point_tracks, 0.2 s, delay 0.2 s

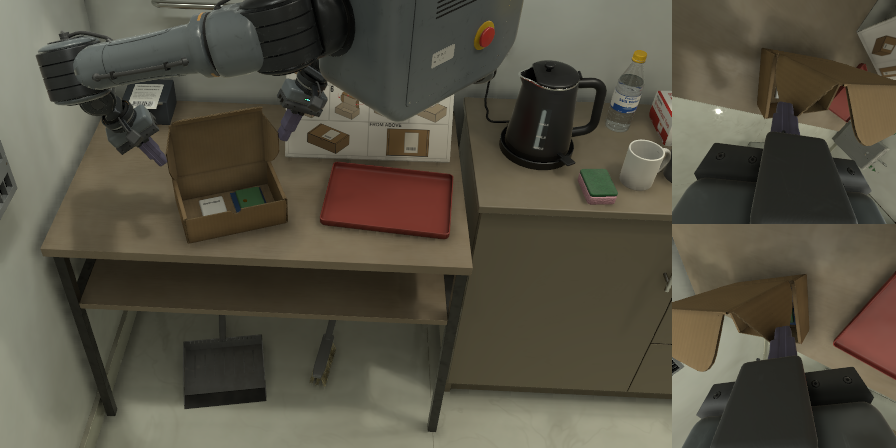R -117 -205 1711, -46 75 48, 82 15 55, 0. L -381 -143 1638, 42 55 72, 84 -53 -9, 0. Base. Camera 1202, 2 -73 -68
0: (306.2, 88.0, 1.653)
1: (279.1, 131.4, 1.705)
2: (286.8, 133.4, 1.716)
10: (124.1, 121.1, 1.551)
11: (162.5, 154.3, 1.637)
12: (155.0, 159.3, 1.639)
base: (0.000, 0.000, 0.000)

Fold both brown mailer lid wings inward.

0: (292.1, 90.4, 1.647)
1: (265.3, 133.8, 1.699)
2: (273.0, 135.7, 1.710)
10: (139.9, 118.3, 1.562)
11: (177.5, 151.2, 1.648)
12: (169.9, 156.3, 1.650)
